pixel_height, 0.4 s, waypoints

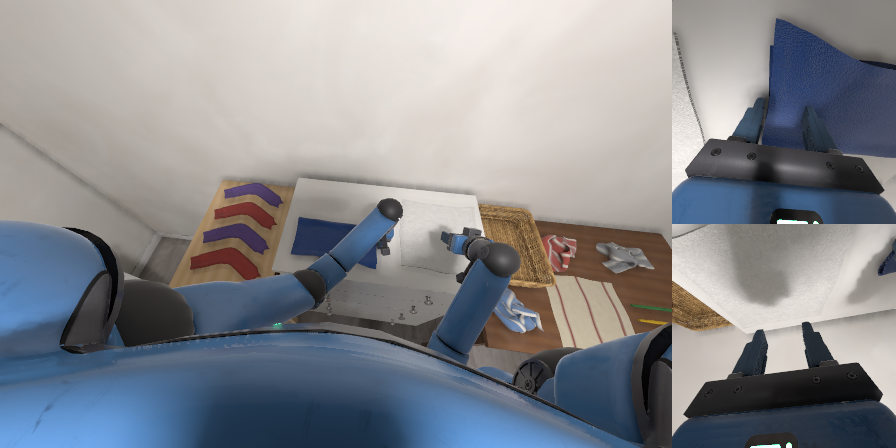R 372 630 322, 9 77 63, -99 0 14, 50. L 134 765 368, -10 99 1, -99 -10 13, 52. Base. Head 9 59. Camera 1173, 0 86 51, 100 0 0

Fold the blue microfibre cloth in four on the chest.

R453237543 L370242405 B500500500
